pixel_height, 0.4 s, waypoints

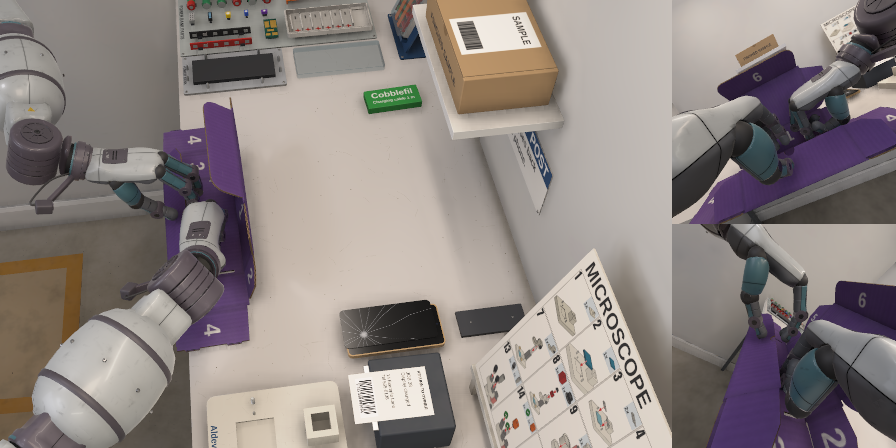R -208 1114 780, 11 92 38, 1 -38 92, 0, tips 30 54 100, 26 61 154, 8 55 93. L -271 1077 830, 52 85 -5, -85 51 -16, 26, tips 22 -37 152, 30 -84 154, 6 -84 154. Base. Camera 1132, 0 81 59, 100 0 0

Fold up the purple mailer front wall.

R214245008499500501500t500501500i500503500m500500500 L185209043500499500502t500503501i500500500m500500500 B501500500
